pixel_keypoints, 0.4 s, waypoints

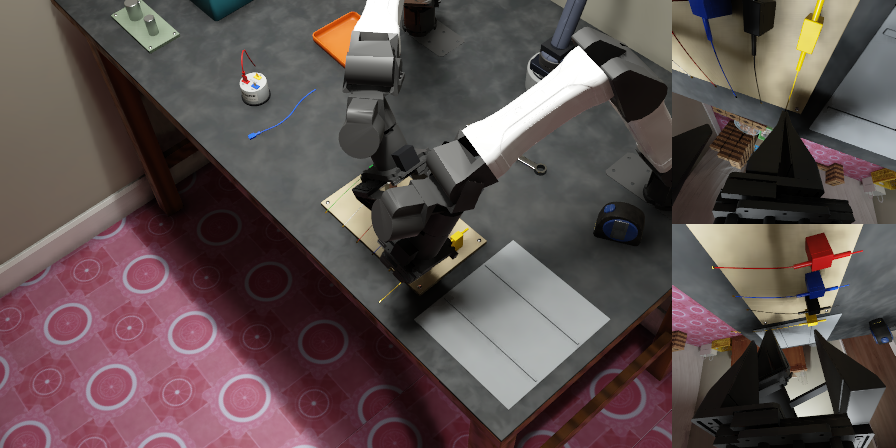R 106 -26 1299, 44 82 36, 77 -55 31, 75. L 131 63 1289, -26 59 77, 65 69 -32, 1. Camera 1933, -9 -59 -81

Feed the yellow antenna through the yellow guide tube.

R534377500543499500588450500 L626472508601547507594536506
